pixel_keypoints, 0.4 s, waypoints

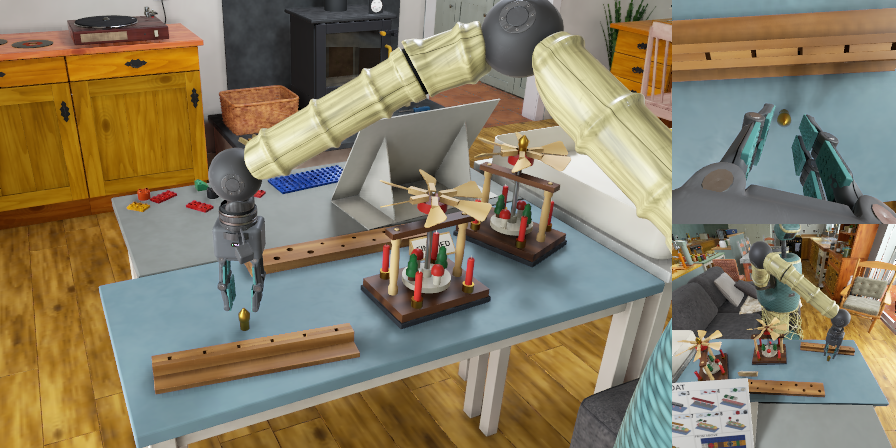R -165 126 1154, -1 89 45, -100 -3 4, 35. Base. Camera 705, 1 -89 -45

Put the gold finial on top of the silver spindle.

R404542514 B500500500
